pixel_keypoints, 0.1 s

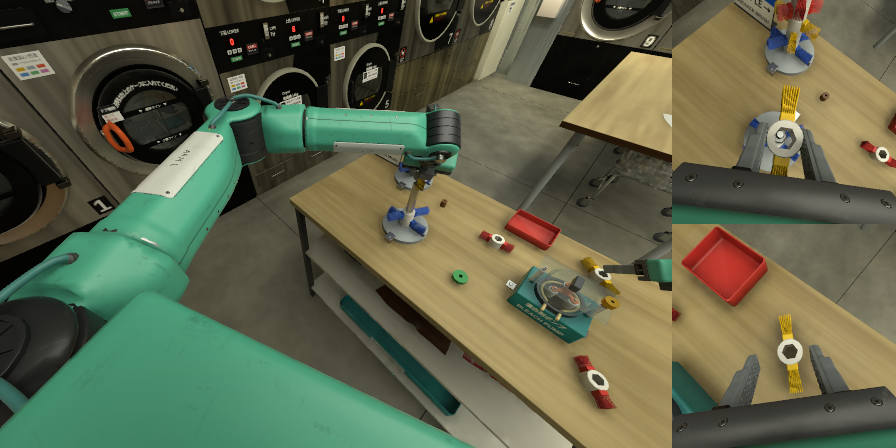R 731 114 648, -2 15 99, 100 -2 2, 57. L 230 -137 679, 17 14 98, 96 21 -20, 37. Base. Camera 647, 0 -66 -75

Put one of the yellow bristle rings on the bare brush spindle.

R847567500 L588408541589434537572430533 B500500500
